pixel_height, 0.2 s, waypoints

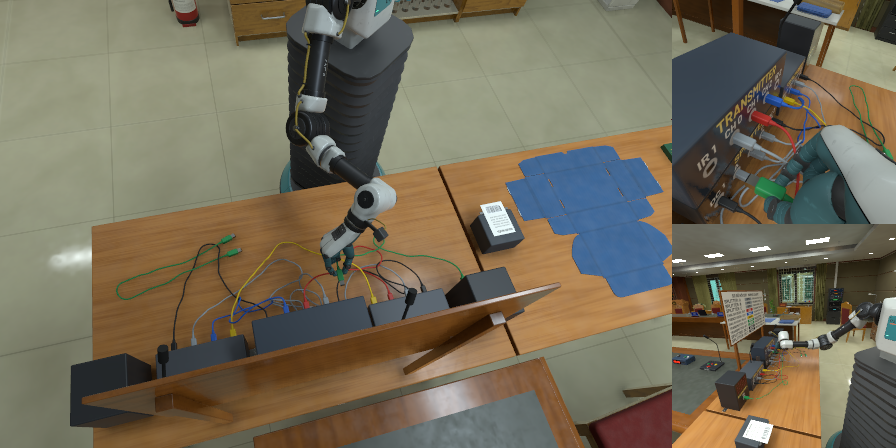R 95 1052 391, 15 90 -40, -95 2 -30, 3, tips 18 33 124, 16 58 125, 7 45 63, -10 43 56, -22 42 50. Base. Camera 1231, 7 89 45, 100 -8 0

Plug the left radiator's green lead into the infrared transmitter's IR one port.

R340281167499500500497t501527489i505474487m500500500r500500500l500500500
